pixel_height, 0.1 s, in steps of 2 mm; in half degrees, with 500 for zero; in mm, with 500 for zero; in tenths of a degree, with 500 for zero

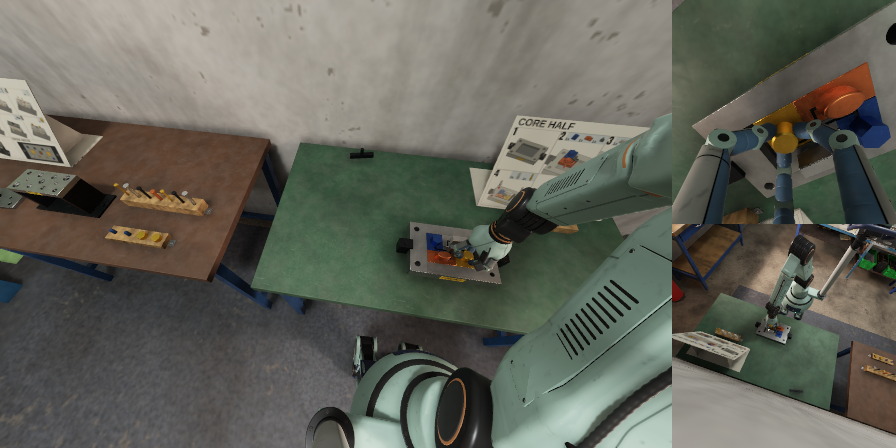R 392 627 247, -1 100 1, -36 -1 93, 22, tips 0 -18 145, 17 10 146, -17 10 146. Base. Camera 1507, 0 87 50, 100 0 0

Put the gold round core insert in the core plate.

R466256439500500500486t500504498i493496497m507497497 B500500500
